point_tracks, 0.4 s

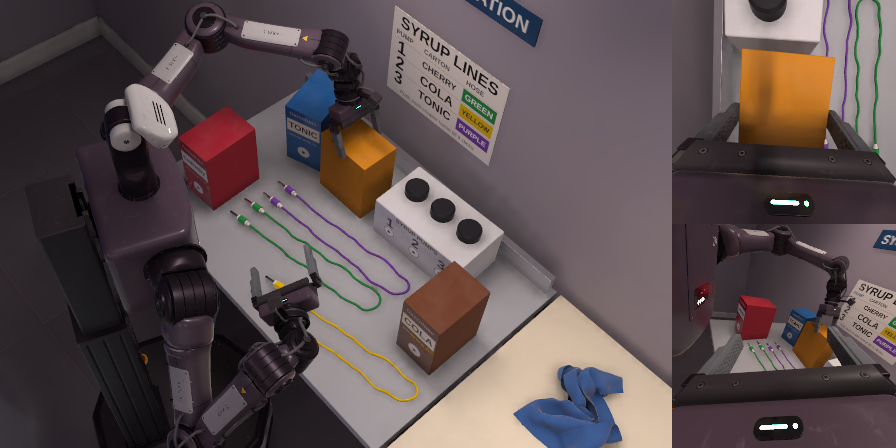R -110 79 1625, -18 -76 63, 90 -39 -21, 110. L 59 -206 1998, 20 77 61, -75 52 -41, 110. Base. Camera 1704, 2 -58 -81
0: (288.9, 311.5, 1.550)
1: (252.2, 274.2, 1.638)
2: (309.1, 250.0, 1.611)
10: (349.6, 98.5, 1.924)
11: (339.3, 152.9, 1.971)
12: (377.7, 127.7, 2.025)
base: (0.000, 0.000, 0.000)

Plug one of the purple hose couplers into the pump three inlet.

0: (287.6, 312.3, 1.548)
1: (251.0, 274.9, 1.637)
2: (307.9, 250.7, 1.610)
10: (350.2, 97.6, 1.924)
11: (342.0, 151.1, 1.973)
12: (377.5, 127.5, 2.021)
